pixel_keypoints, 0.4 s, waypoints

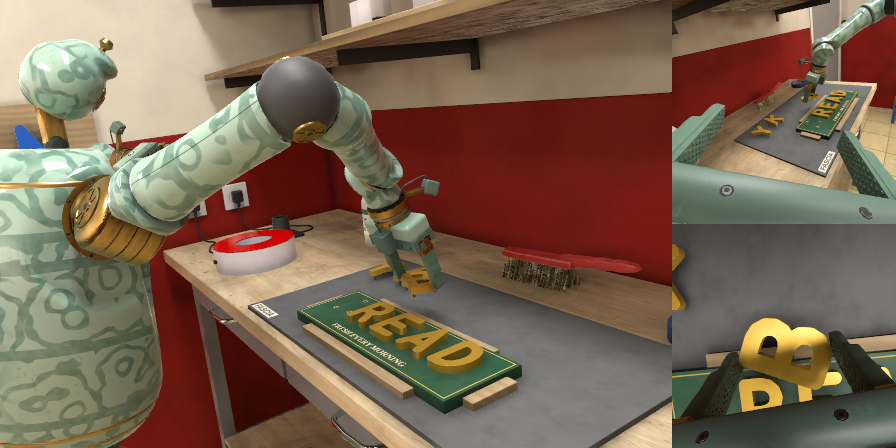R 141 90 970, 39 83 39, 58 11 -81, 85. L -369 -136 1253, 91 6 -41, -36 60 -71, 110. Base. Camera 420, -12 -97 -23

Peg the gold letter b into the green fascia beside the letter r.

R517486555544561533550586528 L296407500 B500500500
